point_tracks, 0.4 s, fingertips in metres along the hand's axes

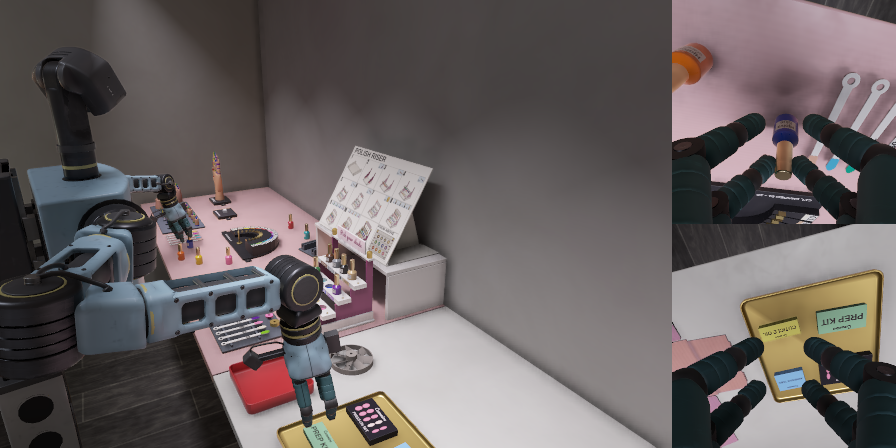R -32 286 743, 13 92 36, -25 -32 91, 28, tips 19 -22 131, 19 22 131, -19 22 131, -19 -22 131. L -581 43 1798, 21 85 47, -63 -25 74, 26, tips 18 21 131, 19 -21 131, -19 -13 132, -19 13 132. Base. Camera 1458, -1 -94 -33
0: (302.8, 340.8, 0.700)
1: (318.1, 414.6, 0.721)
2: (311.5, 394.4, 0.765)
3 thumb: (0.019, -0.022, 0.131)
4 index: (0.019, 0.022, 0.131)
5 middle: (-0.019, 0.022, 0.131)
6 ring: (-0.019, -0.022, 0.131)
10: (171.1, 206.9, 1.741)
11: (180.7, 232.6, 1.815)
12: (185.3, 235.9, 1.781)
13 thumb: (0.018, 0.021, 0.131)
14 index: (0.019, -0.021, 0.131)
15 middle: (-0.019, -0.013, 0.132)
16 ring: (-0.019, 0.013, 0.132)
base: (0.000, 0.000, 0.000)

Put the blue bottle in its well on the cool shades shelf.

0: (302.7, 341.1, 0.700)
1: (318.0, 415.0, 0.721)
2: (311.5, 394.6, 0.765)
5 middle: (-0.019, 0.022, 0.132)
6 ring: (-0.019, -0.021, 0.132)
10: (179.6, 198.8, 1.683)
11: (189.5, 225.6, 1.756)
12: (194.3, 228.9, 1.722)
15 middle: (-0.019, -0.006, 0.130)
16 ring: (-0.019, 0.006, 0.130)
